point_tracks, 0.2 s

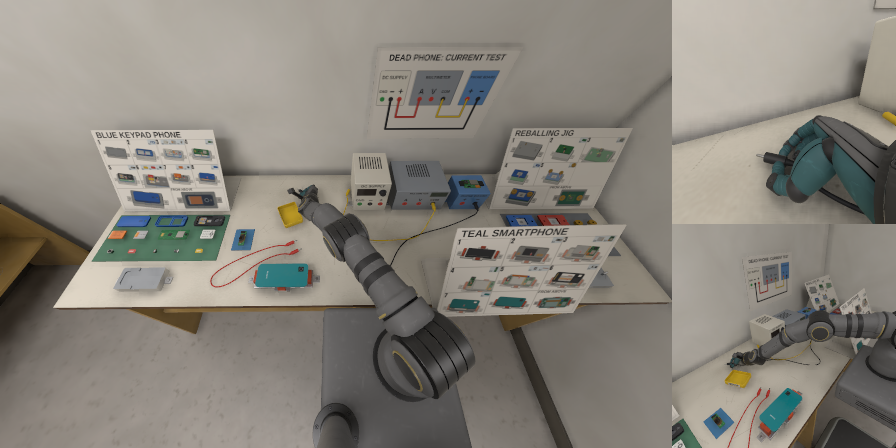R -141 -135 993, -60 -4 80, 64 -63 44, 3, tips 14 25 90, 16 45 91, 5 37 60. Base. Camera 737, 0 -57 -82
0: (317.0, 189.4, 0.897)
1: (300.1, 193.0, 0.988)
2: (303.9, 189.9, 0.998)
3: (0.014, 0.025, 0.090)
4: (0.016, 0.045, 0.091)
5: (0.005, 0.037, 0.060)
base: (0.000, 0.000, 0.000)

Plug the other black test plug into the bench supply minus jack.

0: (317.9, 188.7, 0.889)
1: (301.0, 192.1, 0.981)
2: (304.3, 189.4, 0.990)
3: (0.018, 0.046, 0.078)
4: (0.020, 0.025, 0.076)
5: (0.005, 0.037, 0.058)
